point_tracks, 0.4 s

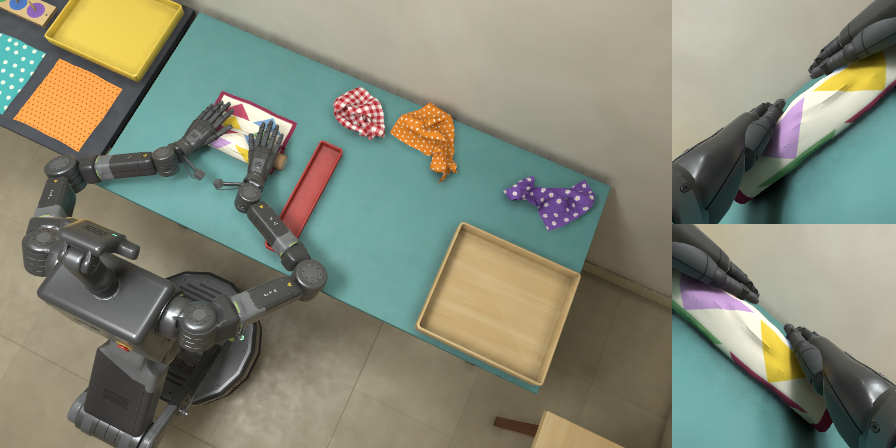R -233 -224 1761, 11 -25 96, 19 -95 -26, 29, tips 54 104 75, 26 144 97, 4 153 102, -18 145 97, -40 124 84. L -382 -292 1780, 30 -15 94, -52 80 30, 30, tips 57 -104 74, 27 -143 97, 4 -153 102, -18 -145 98, -39 -120 88. Base. Camera 1626, 1 -28 -96
0: (253.5, 158.4, 1.646)
1: (261.7, 160.9, 1.768)
2: (264.0, 146.1, 1.755)
3: (0.054, 0.104, 0.075)
4: (0.026, 0.144, 0.097)
5: (0.004, 0.153, 0.102)
6: (-0.018, 0.145, 0.097)
7: (-0.040, 0.124, 0.084)
10: (198.1, 133.7, 1.667)
11: (214.5, 140.1, 1.788)
12: (221.4, 127.2, 1.773)
13: (0.057, -0.104, 0.074)
14: (0.027, -0.143, 0.097)
15: (0.004, -0.153, 0.102)
16: (-0.018, -0.145, 0.098)
17: (-0.039, -0.120, 0.088)
base: (0.000, 0.000, 0.000)

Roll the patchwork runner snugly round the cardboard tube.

0: (251.3, 162.6, 1.644)
1: (259.6, 164.9, 1.766)
2: (262.0, 149.9, 1.753)
3: (0.055, 0.104, 0.074)
5: (0.004, 0.153, 0.101)
7: (-0.040, 0.125, 0.084)
10: (195.9, 138.3, 1.665)
11: (212.4, 144.4, 1.786)
12: (219.4, 131.5, 1.771)
13: (0.056, -0.103, 0.074)
16: (-0.018, -0.144, 0.098)
17: (-0.040, -0.123, 0.085)
